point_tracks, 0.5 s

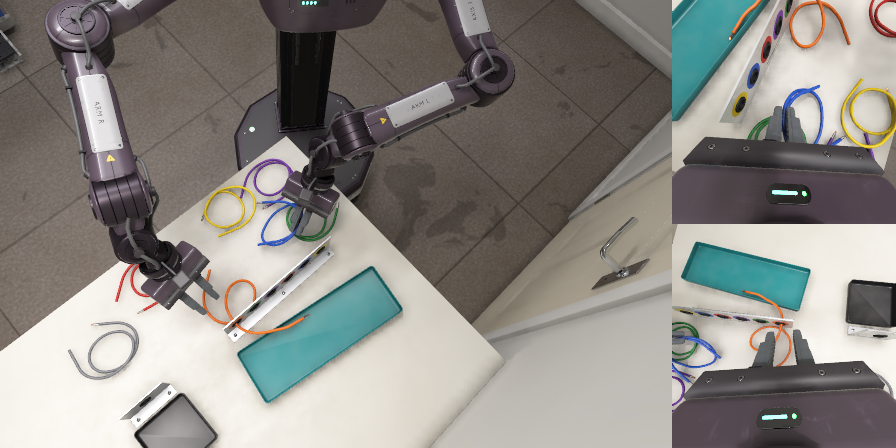R -248 147 967, 38 60 70, -57 75 -33, 26. L -87 8 1134, -35 74 58, -88 -47 8, 6. Camera 1136, 9 -33 -94
0: (166.3, 266.3, 0.882)
1: (212.9, 290.6, 0.974)
2: (197.2, 309.8, 0.959)
10: (313.5, 184.7, 1.064)
11: (291.2, 223.8, 1.135)
12: (301.2, 229.3, 1.133)

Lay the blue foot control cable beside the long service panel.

0: (166.6, 266.3, 0.882)
1: (213.2, 290.7, 0.974)
2: (197.5, 309.8, 0.959)
10: (295.8, 190.7, 1.065)
11: (283.9, 234.1, 1.135)
12: (295.7, 236.1, 1.136)
